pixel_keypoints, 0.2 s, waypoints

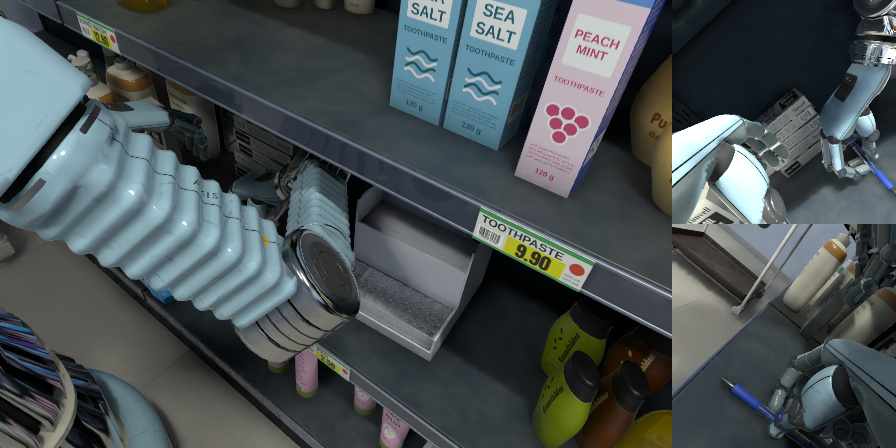R -150 6 893, 2 76 65, -75 -42 52, 6, tips 16 77 126, 25 100 127, 6 100 127, -9 63 67, -20 61 58. L -271 -91 804, -3 73 68, -64 51 -57, 108, tips 16 -23 126, 25 -155 127, 6 -155 127, -11 -156 122, -28 -156 103. Camera 1041, 3 -73 -68

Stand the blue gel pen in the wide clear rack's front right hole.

R404412485418499488411493485t500502499i500498500m500499499r500500496l500500497 L316315500298442500364390500
